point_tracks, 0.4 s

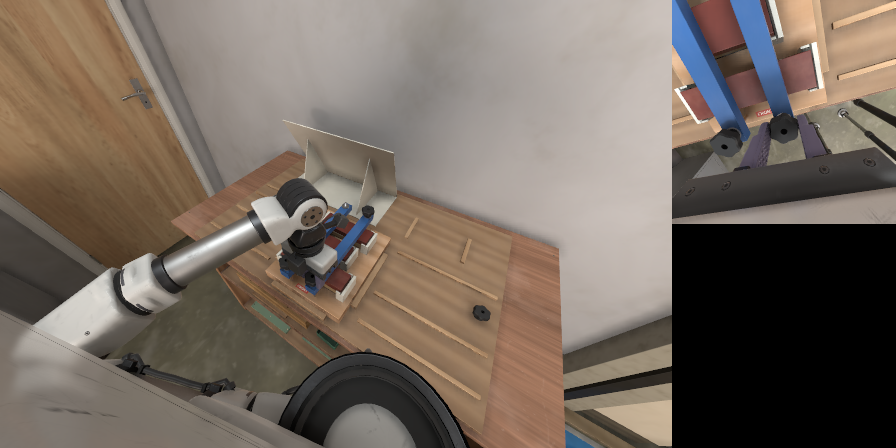R -54 124 517, 0 70 72, 80 43 -42, 37. Base. Camera 591, 0 -69 -72
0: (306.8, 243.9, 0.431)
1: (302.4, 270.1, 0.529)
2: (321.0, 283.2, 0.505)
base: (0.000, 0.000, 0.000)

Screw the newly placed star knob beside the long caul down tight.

0: (307.3, 243.9, 0.431)
1: (300.7, 268.9, 0.531)
2: (323.0, 284.6, 0.503)
